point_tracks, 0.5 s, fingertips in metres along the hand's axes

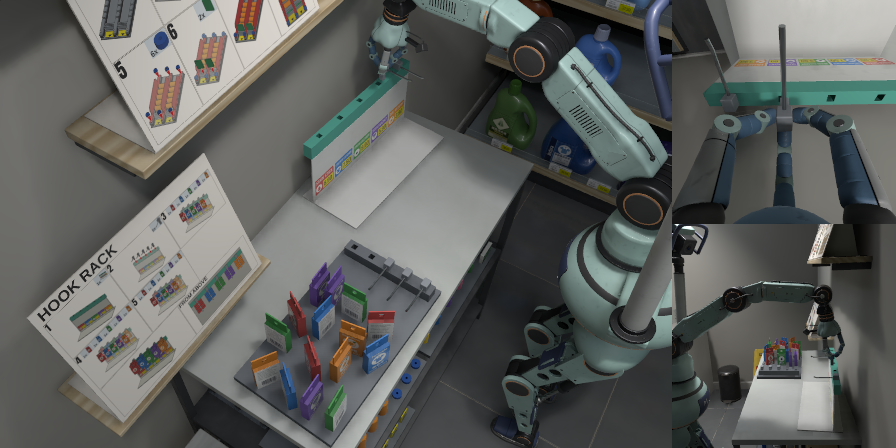R 118 -404 1667, -13 53 84, -93 23 -30, 15, tips 0 -16 146, 15 9 145, -11 7 144. Base. Camera 2184, 0 -62 -79
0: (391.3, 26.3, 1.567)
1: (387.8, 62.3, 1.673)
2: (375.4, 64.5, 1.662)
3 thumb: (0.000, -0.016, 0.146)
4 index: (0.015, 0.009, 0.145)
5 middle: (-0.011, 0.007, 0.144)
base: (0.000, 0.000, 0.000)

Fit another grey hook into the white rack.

0: (386.6, 29.1, 1.583)
1: (380.9, 64.6, 1.687)
2: (373.5, 66.0, 1.681)
3 thumb: (0.000, -0.010, 0.143)
4 index: (0.010, 0.003, 0.143)
5 middle: (-0.009, 0.005, 0.143)
